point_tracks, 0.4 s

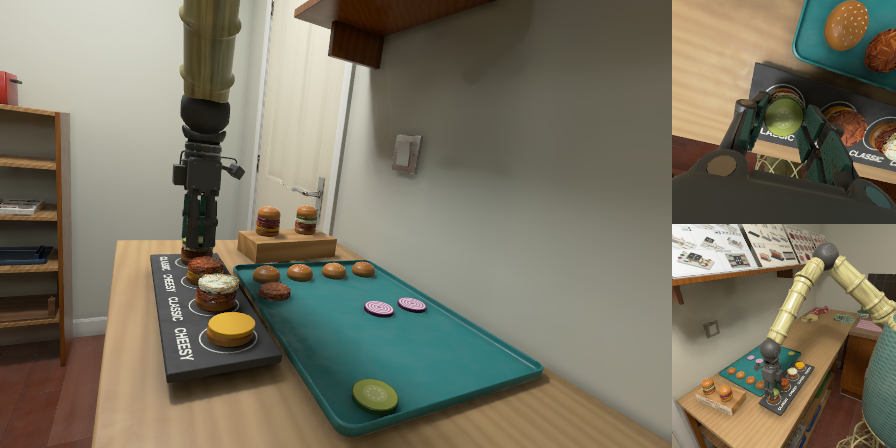R -266 19 697, -13 97 20, 48 24 -84, 48. Base. Camera 285, 14 -97 -21
0: (201.2, 170.9, 0.672)
1: (194.9, 228.4, 0.725)
2: (200.3, 237.7, 0.668)
base: (0.000, 0.000, 0.000)

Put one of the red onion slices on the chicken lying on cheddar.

0: (201.0, 171.5, 0.673)
1: (194.0, 227.5, 0.735)
2: (201.3, 240.1, 0.659)
